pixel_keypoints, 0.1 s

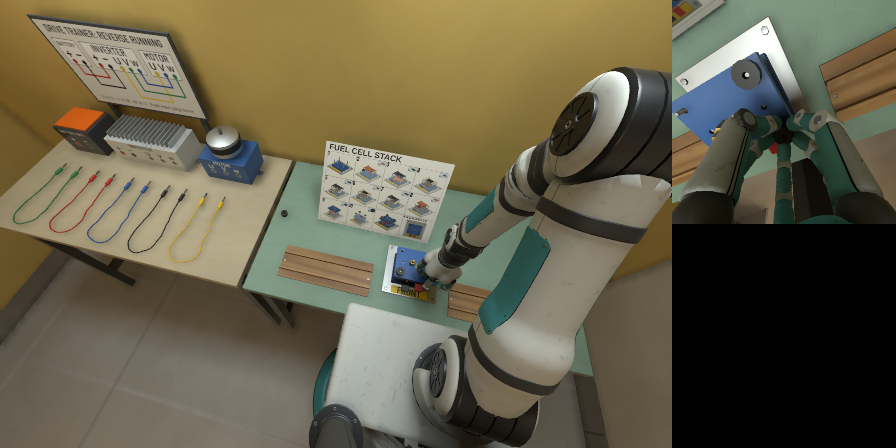R 298 168 853, 0 51 86, -8 86 -51, 20, tips 0 -18 145, 17 -6 146, 11 14 145, -11 15 145, -18 -6 145. Base. Camera 909, 0 -51 -86

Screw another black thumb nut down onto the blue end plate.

R608547466593564468595579473t500500499i500500499m500500500r499499500l499500500
